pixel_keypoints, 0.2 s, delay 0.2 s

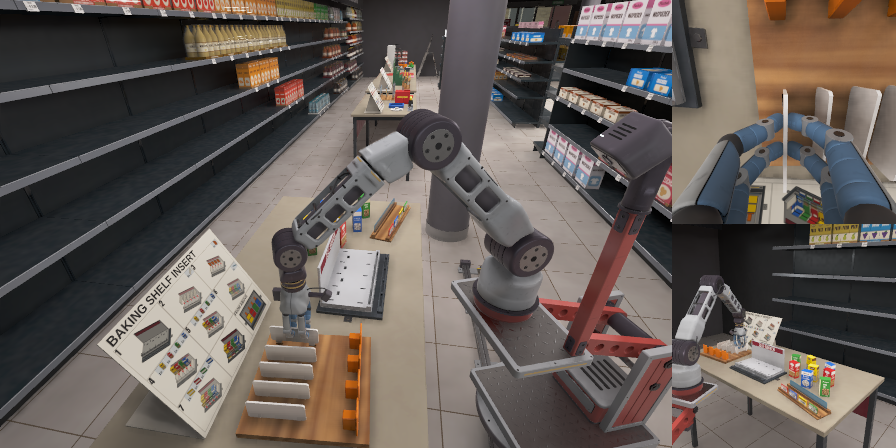R -95 275 895, 4 87 49, -10 50 -86, 0, tips 18 -5 146, 18 9 147, -18 8 146, -18 -7 146. Base. Camera 747, -4 -87 -49

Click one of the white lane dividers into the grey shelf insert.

R458559450464614454462622453t500533478i500456465m500457467r500541468 B500500500
